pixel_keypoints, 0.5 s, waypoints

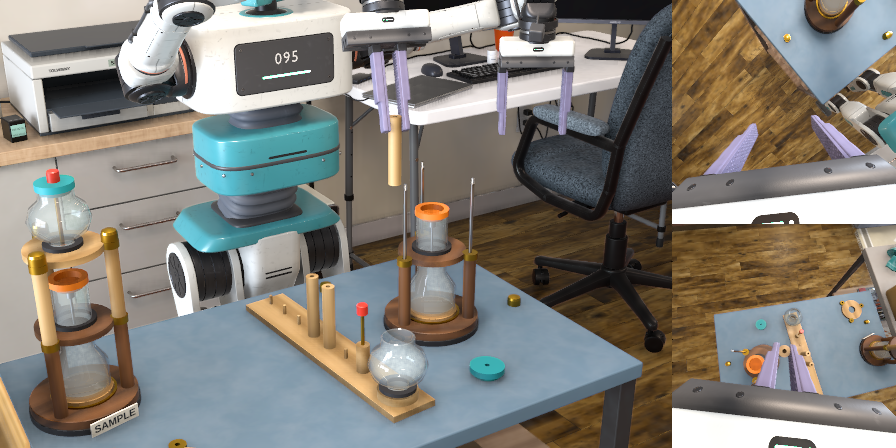R 88 -150 1417, 10 99 -3, -98 9 -16, 18. L 366 -181 1763, 3 92 39, -100 -1 8, 100. Base. Camera 779, -2 -92 -39

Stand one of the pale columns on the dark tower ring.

R560229509577344509558346509 L697260501661354500726354500 B500500500
